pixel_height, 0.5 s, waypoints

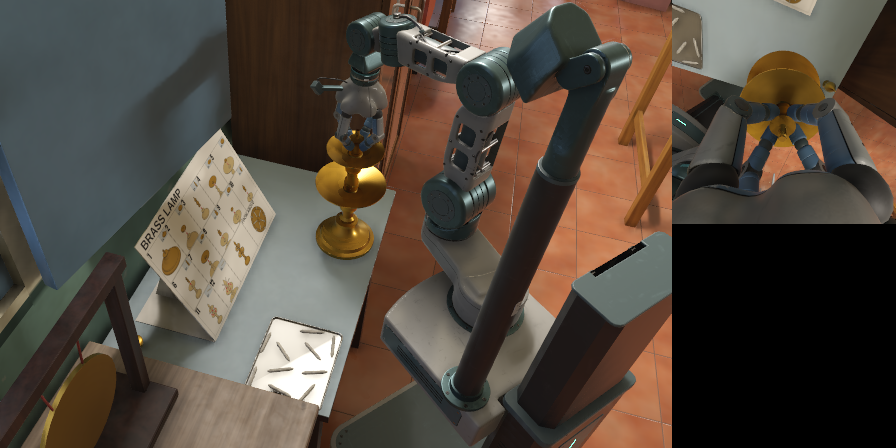R 111 893 1132, 0 100 0, 67 0 75, 21, tips 0 -21 156, 19 0 157, 0 18 157, -21 0 157. Base. Camera 1217, 5 72 69, 100 -7 0

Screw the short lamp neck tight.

R356139325500624500485t500514493i475501486m500478488r525501486 B500500500
